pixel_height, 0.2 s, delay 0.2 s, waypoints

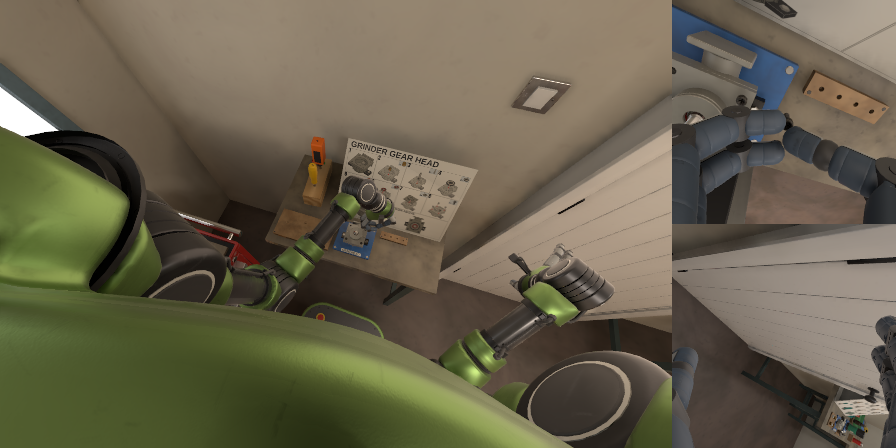R 544 676 171, 59 64 48, 50 -77 41, 126, tips 0 -75 146, 12 74 147, -12 74 147. L 141 826 354, 4 99 -9, 100 -4 3, 0, tips 0 8 129, 12 -8 132, -12 -6 130. Base. Head 20 66. Camera 918, 0 91 41, 100 0 0

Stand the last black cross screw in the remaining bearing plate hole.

R537267242500500500500i500500500m500500500 L352222087493485498500t500498499i500503499m500500500 B500500500
